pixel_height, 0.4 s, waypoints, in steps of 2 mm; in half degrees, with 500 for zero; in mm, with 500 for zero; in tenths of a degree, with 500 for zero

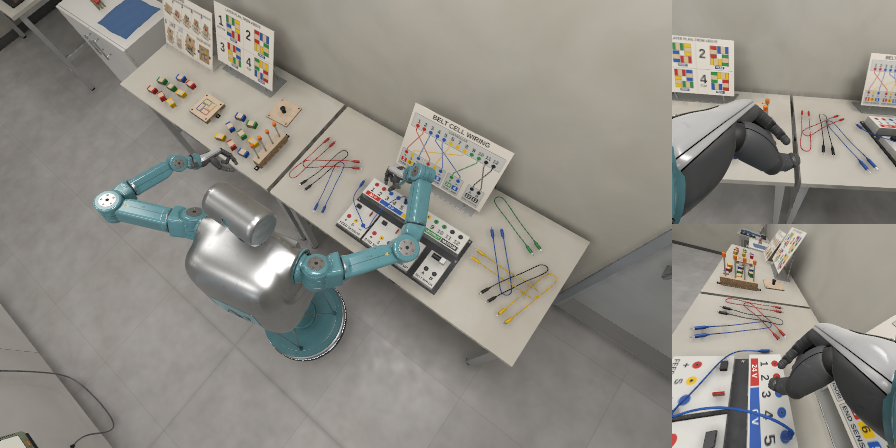R 31 1394 760, -36 92 -17, -33 5 94, 9, tips 15 30 124, 15 64 126, 6 44 74. L -606 1327 861, 67 71 -23, -33 0 -95, 9, tips 15 -29 125, 15 -64 126, 6 -44 75. Base. Camera 2387, -12 91 39, 99 13 0

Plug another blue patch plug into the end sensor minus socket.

R382183493458537503501t500500500i500500500m500500500 L232165530500500500499t500500500i500500500m500500500
